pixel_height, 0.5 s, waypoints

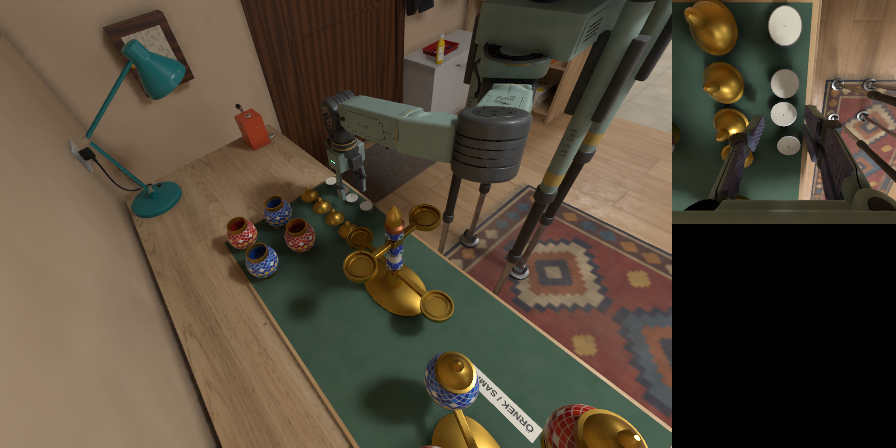R -42 601 655, 0 100 0, 80 0 60, 51. Base. Camera 664, -11 75 65, 99 14 0

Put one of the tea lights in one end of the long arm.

R350194039500500500500 B500500500
